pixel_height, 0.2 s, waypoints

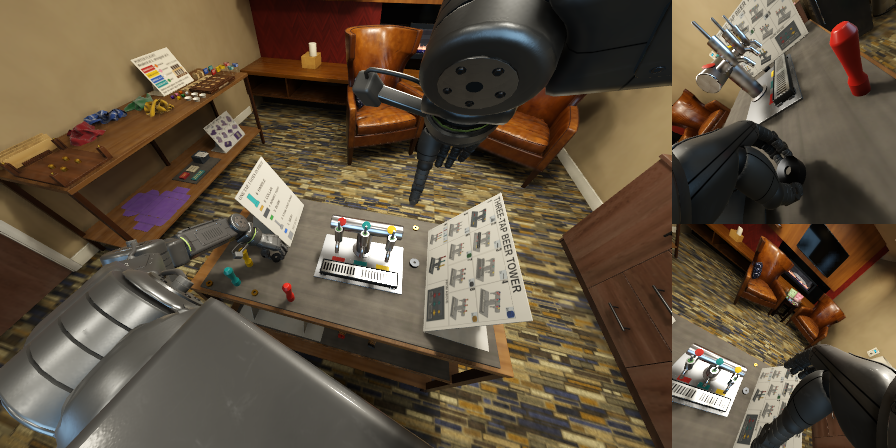R 128 204 258, 0 100 0, 49 0 87, 81, tips 13 -10 103, 18 89 104, 3 90 105, -11 90 102, -24 88 86. L -224 725 443, 0 100 0, -99 -1 -14, 28, tips 13 -18 104, 20 -59 105, 5 -59 105, -8 -33 52, -17 -33 47. Base. Camera 773, 0 77 64, 100 0 0

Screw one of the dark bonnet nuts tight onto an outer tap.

R424176569500500500500 L290231198500472500486t502487497i499508498m500506498r500500497l500500497 B500500500
